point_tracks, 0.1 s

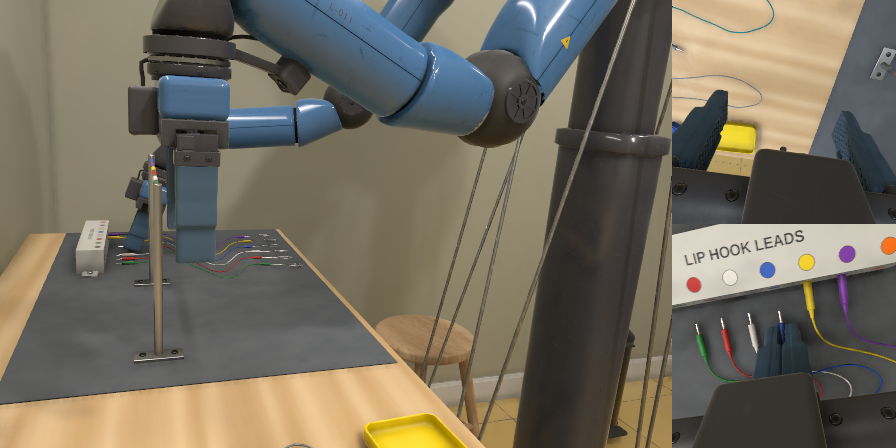R -378 35 1061, -39 91 10, -32 -24 92, 5. L -123 4 473, -7 97 23, -33 -24 91, 94. Base. Camera 319, 6 -97 -23
0: (156.5, 182.5, 1.049)
1: (133.1, 243.3, 1.049)
2: (133.2, 239.8, 1.072)
10: (188.9, 80.2, 0.445)
11: (182.1, 213.3, 0.525)
12: (195.2, 247.1, 0.421)
base: (0.000, 0.000, 0.000)

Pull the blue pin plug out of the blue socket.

0: (156.3, 182.5, 1.049)
1: (132.9, 243.0, 1.051)
2: (132.9, 240.1, 1.070)
10: (189.5, 80.0, 0.445)
11: (182.6, 213.1, 0.525)
12: (195.7, 246.9, 0.421)
